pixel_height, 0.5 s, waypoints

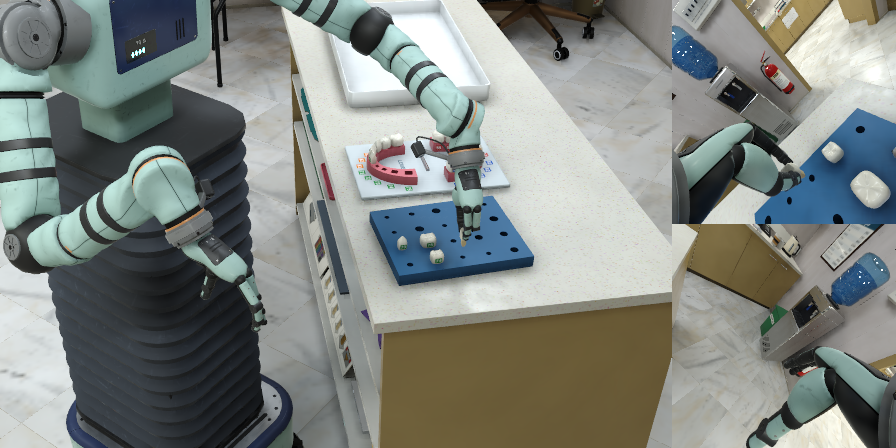R -147 793 950, 0 100 0, 81 1 -59, 81, tips 13 -10 103, 18 89 104, 3 90 105. L 225 919 1308, 0 100 0, -22 0 98, 2, tips 13 -28 104, 13 -49 106, 5 -37 57. Base. Camera 999, 0 57 82, 100 0 0

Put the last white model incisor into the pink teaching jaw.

R231306206 L435191104500539501498t501491497i501508497m500500497 B500500500
